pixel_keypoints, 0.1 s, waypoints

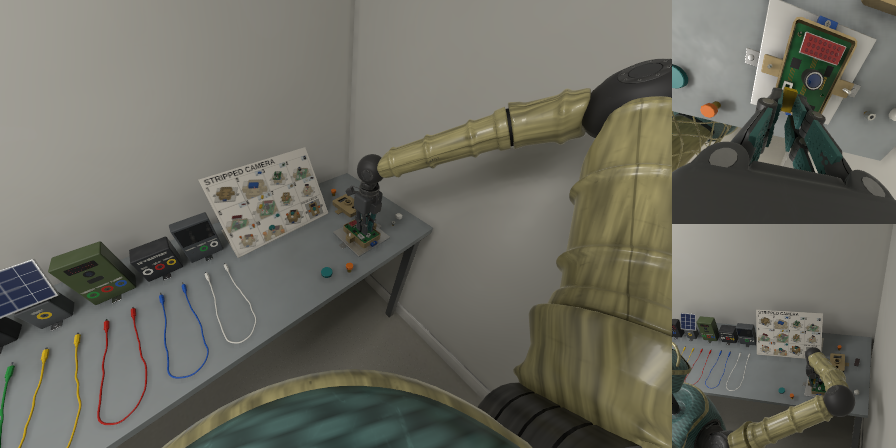R 106 9 820, 0 74 67, 80 -40 45, 15. Base. Head -14 42. Camera 652, 0 -74 -67

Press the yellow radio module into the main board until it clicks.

R530465509524507509529503504 B500500500 E501500
